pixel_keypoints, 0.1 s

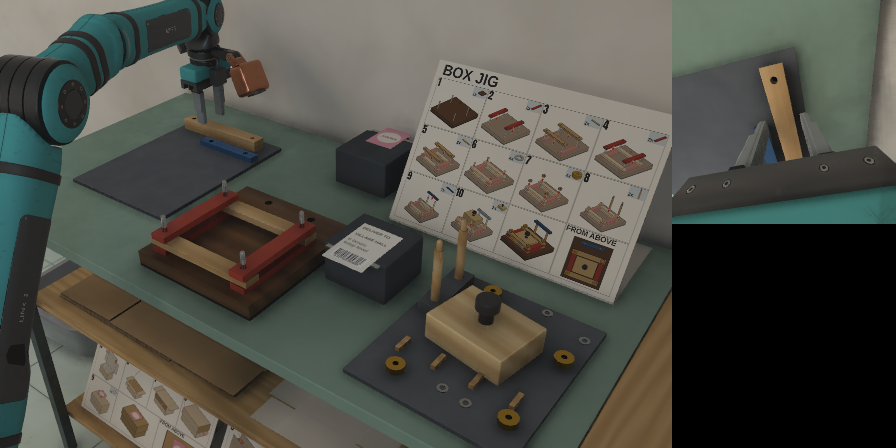R -276 -245 1630, 1 84 54, 58 -45 68, 45. Base. Camera 730, -1 -84 -54

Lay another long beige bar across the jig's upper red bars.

R370260501 B500500500
